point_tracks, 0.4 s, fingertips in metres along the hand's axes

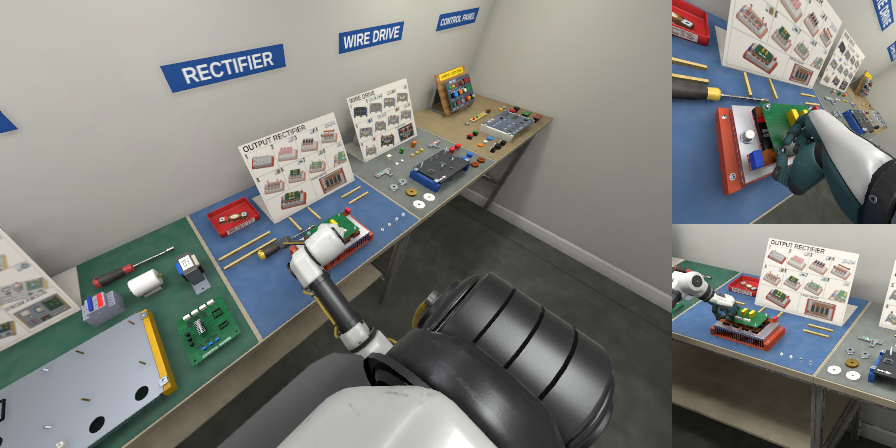R -32 79 763, 1 60 80, 3 -80 60, 5, tips 18 33 106, 18 63 108, 6 44 70, -10 40 62, -22 40 56. Base. Head -40 48. Camera 699, 0 -67 -74
0: (323.1, 225.4, 0.667)
1: (324.7, 251.6, 0.755)
2: (325.1, 244.7, 0.771)
3 thumb: (0.018, 0.033, 0.106)
4 index: (0.018, 0.063, 0.108)
5 middle: (0.006, 0.044, 0.070)
6 ring: (-0.010, 0.040, 0.062)
7 little: (-0.022, 0.040, 0.056)
base: (0.000, 0.000, 0.000)
head: (-0.696, 0.835)

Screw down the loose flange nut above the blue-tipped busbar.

0: (323.3, 225.1, 0.666)
1: (325.2, 251.8, 0.753)
2: (323.6, 244.0, 0.770)
3 thumb: (0.017, 0.029, 0.107)
4 index: (0.018, 0.062, 0.108)
5 middle: (0.006, 0.044, 0.073)
6 ring: (-0.010, 0.041, 0.065)
7 little: (-0.021, 0.040, 0.059)
base: (0.000, 0.000, 0.001)
